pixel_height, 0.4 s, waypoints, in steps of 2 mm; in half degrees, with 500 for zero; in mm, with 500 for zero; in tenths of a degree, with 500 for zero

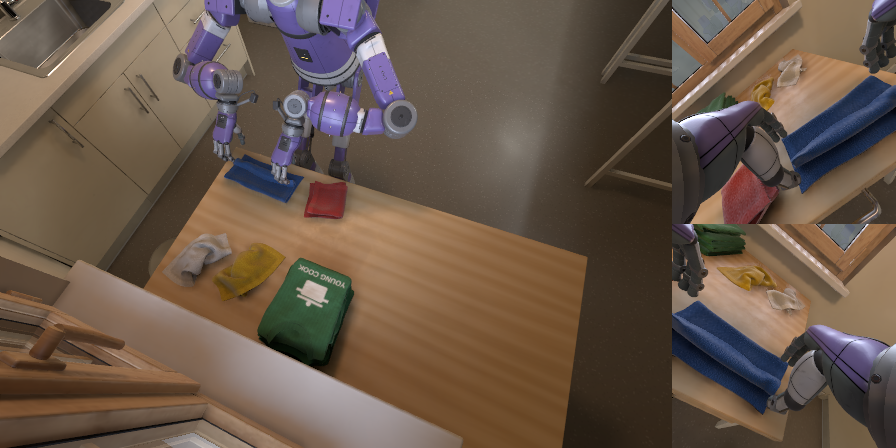R -413 913 738, 0 100 0, -41 0 -91, 60, tips 15 10 124, 21 84 126, 4 84 125, -13 85 121. L -234 913 647, 0 100 0, 49 0 87, 59, tips 15 -10 124, 21 -84 126, 4 -84 125, -13 -85 121. Base. Camera 1816, -7 90 44, 100 8 0

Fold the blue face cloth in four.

R234155446502501499468t500516501i500482500m500480500r500481500 L283174446502499498468t500484500i500518500m500519500r500519500 B500500500
